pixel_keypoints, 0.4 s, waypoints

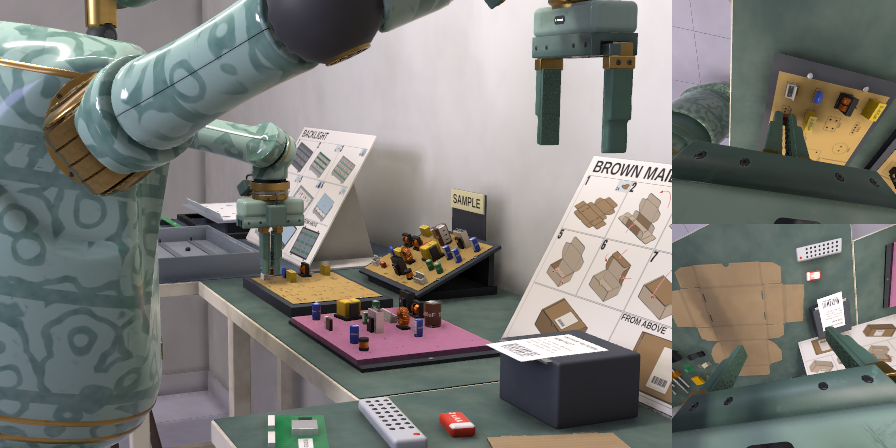R 228 -83 936, 0 99 14, -28 -14 95, 110. L -115 75 1763, 0 99 14, 93 -5 36, 6. Base. Camera 374, 0 -99 -14

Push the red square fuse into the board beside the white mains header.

R745173500 L433465502439563502428565503 B500500500
